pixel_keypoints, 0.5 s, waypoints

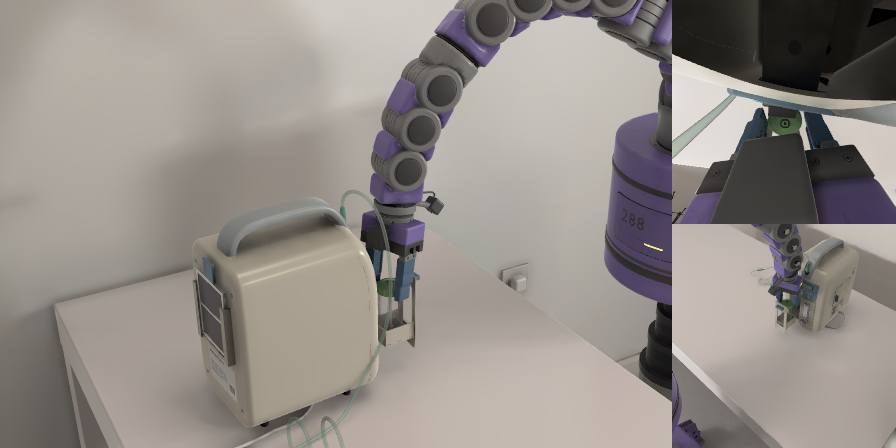R 86 105 1606, -7 94 34, -73 -27 62, 53. Base. Camera 1708, -3 -90 -43

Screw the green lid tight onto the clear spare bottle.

R556492501564600505537587495 B500500500
